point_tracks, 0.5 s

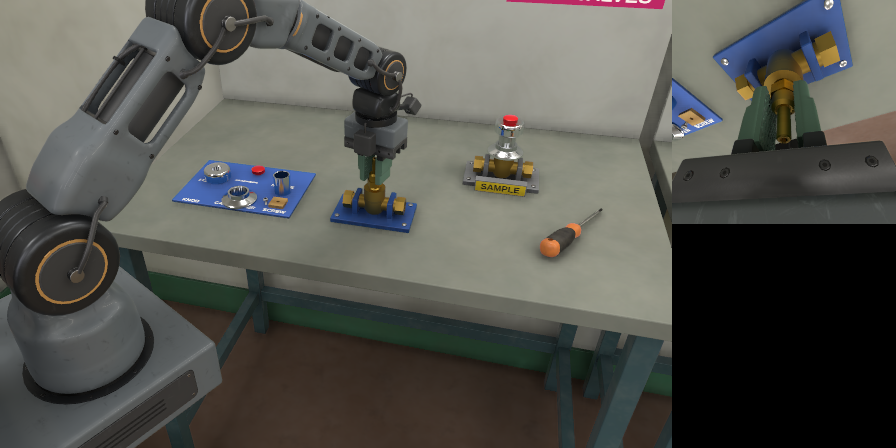R 69 -91 1033, 2 82 58, 85 29 -45, 20. Base. Camera 1430, -2 -82 -57
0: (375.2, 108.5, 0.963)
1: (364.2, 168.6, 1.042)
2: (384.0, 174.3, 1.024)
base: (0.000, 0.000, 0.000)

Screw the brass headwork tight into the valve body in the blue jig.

0: (375.2, 108.5, 0.963)
1: (361.6, 167.9, 1.044)
2: (386.7, 175.1, 1.021)
